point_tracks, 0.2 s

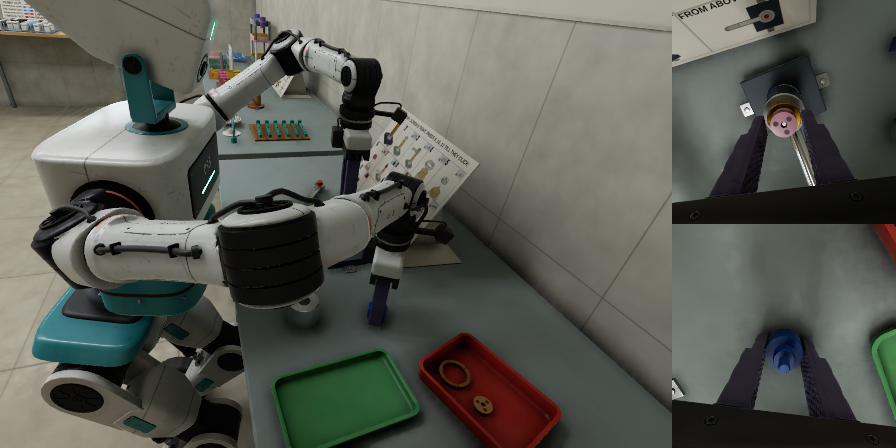R 80 170 711, -9 84 53, -21 51 -84, 37. L 24 -57 810, -9 84 53, 10 54 -83, 39. Base. Camera 530, 9 -84 -53
0: (385.9, 261.7, 0.647)
1: (377.4, 299.9, 0.735)
2: (373.9, 320.2, 0.688)
10: (351.8, 146.3, 0.746)
11: (347.3, 204.2, 0.785)
12: (344.0, 191.4, 0.835)
base: (0.000, 0.000, 0.000)

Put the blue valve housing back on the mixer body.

0: (386.7, 258.2, 0.643)
1: (377.7, 298.6, 0.727)
2: (374.9, 315.4, 0.688)
10: (352.2, 143.1, 0.742)
11: (347.6, 201.3, 0.782)
12: (344.4, 188.6, 0.831)
